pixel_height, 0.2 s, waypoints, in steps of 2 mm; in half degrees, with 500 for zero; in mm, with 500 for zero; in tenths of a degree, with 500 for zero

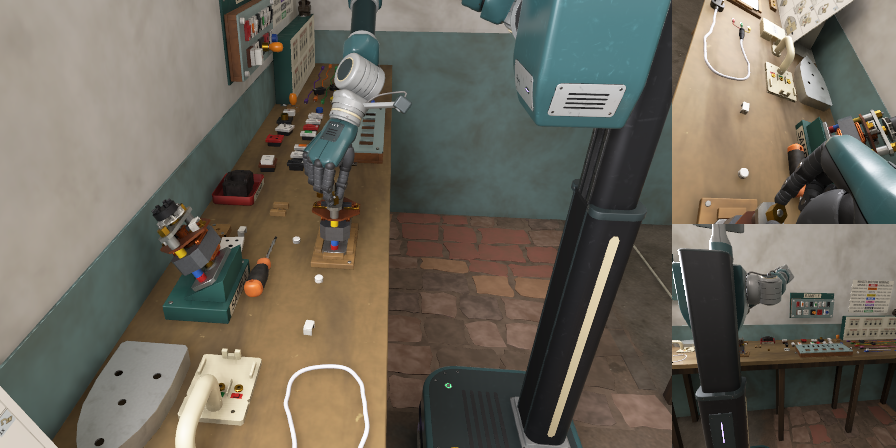R -3 439 843, 0 100 0, -56 0 -83, 5, tips 15 32 124, 15 61 126, 6 44 74, -10 40 66, -21 39 59. Base. Camera 1375, 0 51 86, 100 0 0

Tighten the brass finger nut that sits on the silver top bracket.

R333196468500524500496t500502500i501497500m500500500r500500500l500500500
